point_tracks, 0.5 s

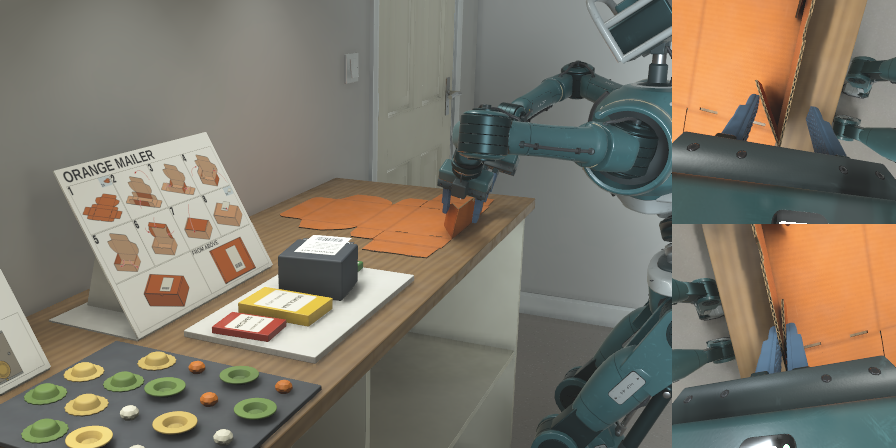R 353 -69 2075, -35 94 -4, -88 -31 35, 8. L 282 -27 1925, 0 73 68, 89 31 -32, 60. Base. Camera 548, 0 -96 -27
0: (496.8, 148.8, 2.081)
1: (485.4, 196.6, 2.070)
2: (474.5, 193.1, 2.080)
10: (465.6, 169.9, 1.843)
11: (476.8, 216.3, 1.912)
12: (443.4, 205.6, 1.938)
base: (0.000, 0.000, 0.000)

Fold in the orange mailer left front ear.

0: (496.6, 148.9, 2.081)
1: (483.8, 196.1, 2.072)
2: (476.0, 193.7, 2.079)
10: (465.4, 169.7, 1.843)
11: (466.7, 213.0, 1.919)
12: (452.7, 208.5, 1.930)
